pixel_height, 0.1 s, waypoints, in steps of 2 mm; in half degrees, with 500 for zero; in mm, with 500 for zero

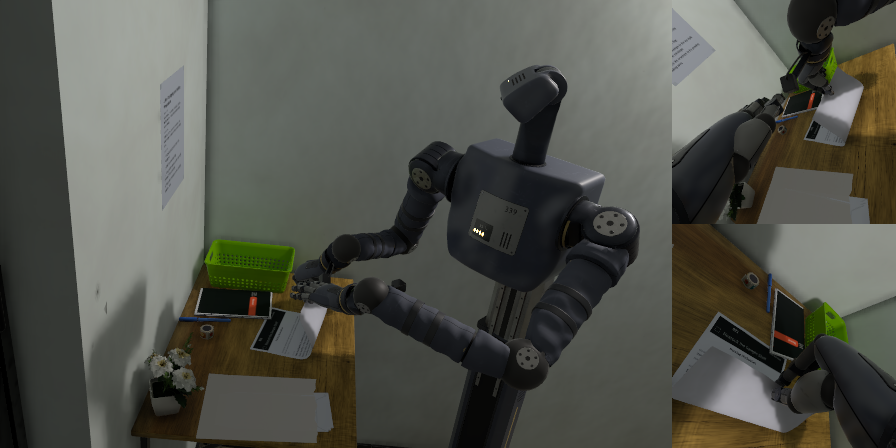R 21 906 1405, 10 98 19, -94 3 34, 0, tips 15 38 126, 17 51 126, 6 43 69, -10 41 61, -21 40 55. L 64 800 1154, -15 97 21, 57 26 -78, 30, tips 55 -104 74, 27 -143 97, 5 -153 102, -17 -145 97, -40 -121 88. Camera 1853, 5 43 90, 99 -11 0

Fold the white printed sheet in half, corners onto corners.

R286301462499500495500t501510497i502494498m500500501r500500500l501500501 L325320527500500500501t500500500i500500500m500501501r500500500l499498497
